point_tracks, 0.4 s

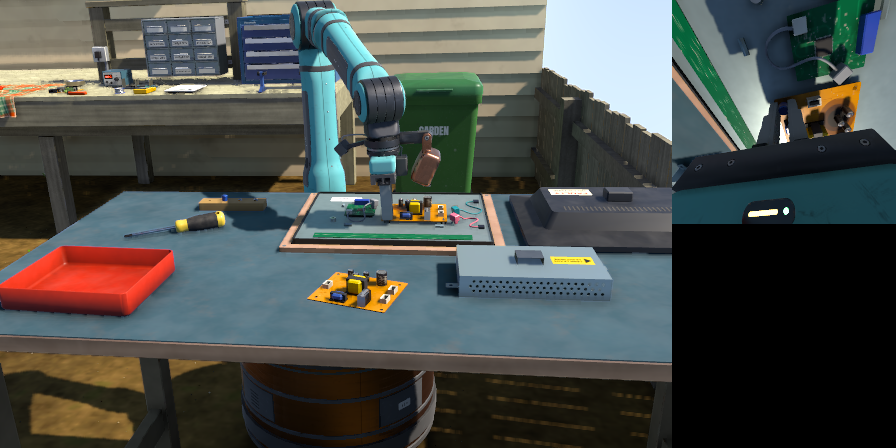R 103 -24 1277, 9 94 32, 14 -33 93, 12. Base. Camera 1296, -4 -94 -33
0: (382.3, 152.6, 1.239)
1: (386.0, 213.7, 1.262)
2: (387.0, 208.7, 1.292)
base: (0.000, 0.000, 0.000)

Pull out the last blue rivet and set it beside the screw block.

0: (379.1, 152.7, 1.239)
1: (385.5, 212.6, 1.268)
2: (386.2, 209.4, 1.287)
